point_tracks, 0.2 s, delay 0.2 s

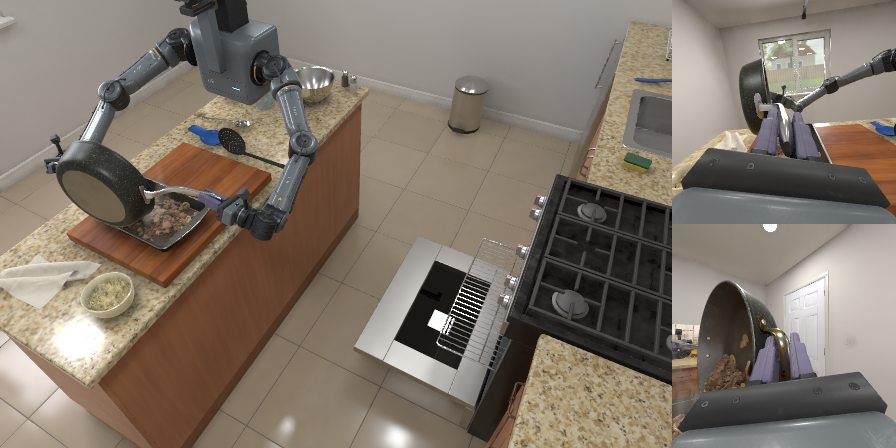R -903 -178 1502, 33 25 -91, -94 10 -31, 19. L -398 -86 1418, -88 -45 16, 38 -44 81, 21. Base. Camera 2130, -2 -70 -72
0: (63.0, 162.9, 1.612)
1: (62.4, 167.4, 1.509)
2: (48.6, 168.2, 1.496)
10: (237.8, 212.3, 1.399)
11: (208.6, 192.1, 1.435)
12: (200.5, 197.3, 1.402)
base: (0.000, 0.000, 0.000)

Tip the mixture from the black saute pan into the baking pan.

0: (63.0, 163.1, 1.609)
1: (58.8, 167.2, 1.502)
2: (51.8, 167.6, 1.496)
10: (237.1, 212.1, 1.397)
11: (205.8, 193.2, 1.424)
12: (201.7, 195.8, 1.407)
